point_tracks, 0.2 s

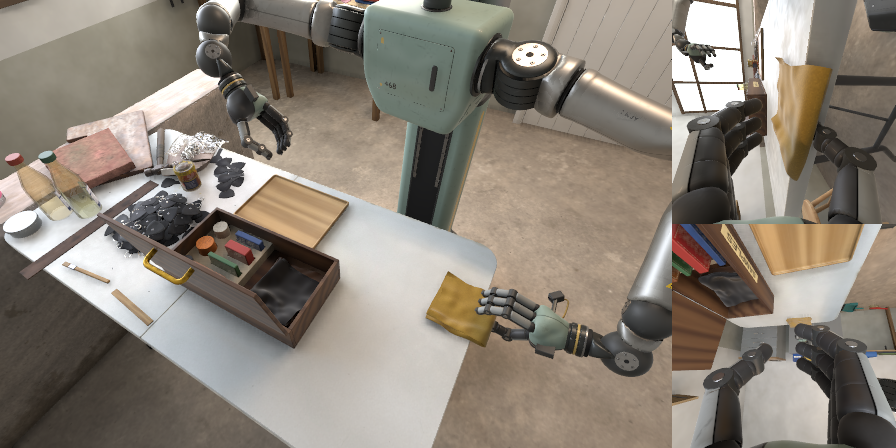R -142 -175 824, 55 83 11, 67 -52 53, 26, tips 0 -23 145, 23 21 147, 0 21 147, -23 22 146. L 323 190 765, -82 -17 54, 25 74 62, 52, tips 0 36 145, 23 -33 147, 0 -34 147, -23 -33 147. Base. Camera 729, -4 -67 -74
0: (242.9, 102.0, 0.811)
1: (265.5, 151.2, 0.812)
2: (280.8, 143.0, 0.836)
3: (0.000, -0.023, 0.145)
4: (0.023, 0.021, 0.147)
5: (0.000, 0.021, 0.147)
6: (-0.023, 0.022, 0.146)
10: (550.6, 331.1, 0.700)
11: (486.0, 321.7, 0.787)
12: (486.2, 302.0, 0.743)
13: (0.000, 0.036, 0.145)
14: (0.023, -0.033, 0.147)
15: (0.000, -0.034, 0.147)
16: (-0.023, -0.033, 0.147)
base: (0.000, 0.000, 0.000)

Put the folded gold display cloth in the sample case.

0: (243.0, 102.0, 0.810)
1: (265.3, 151.4, 0.811)
2: (281.0, 143.0, 0.836)
5: (0.000, 0.022, 0.146)
10: (550.6, 332.2, 0.702)
11: (486.1, 321.5, 0.786)
12: (486.3, 304.3, 0.748)
13: (0.000, 0.031, 0.145)
14: (0.023, -0.028, 0.147)
15: (0.000, -0.029, 0.147)
16: (-0.023, -0.028, 0.147)
